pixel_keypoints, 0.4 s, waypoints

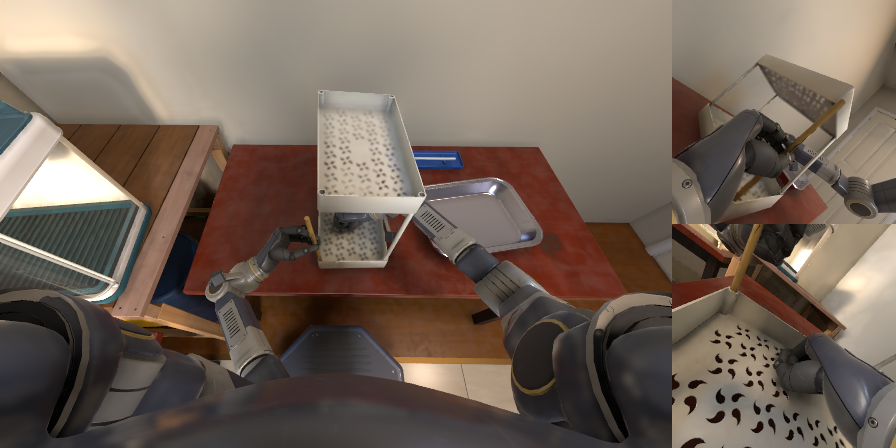R 8 18 773, -37 48 80, -92 -28 -25, 0, tips 34 69 96, 21 43 63, 6 40 64, -10 37 59, -22 37 54. L -51 45 552, 99 0 -14, -4 97 -25, 2, tips 17 -38 124, 22 -57 126, 4 -54 125, -12 -51 121, -28 -53 109. Base. Head 0 59. Camera 1272, 0 -52 -86

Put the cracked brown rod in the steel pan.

R516486522504514521499511521t497487511i500499500m500500500r500500500l500500500 L429517518477523517477513518t503468484i498518492m501507496r500505498l500499500 E501500
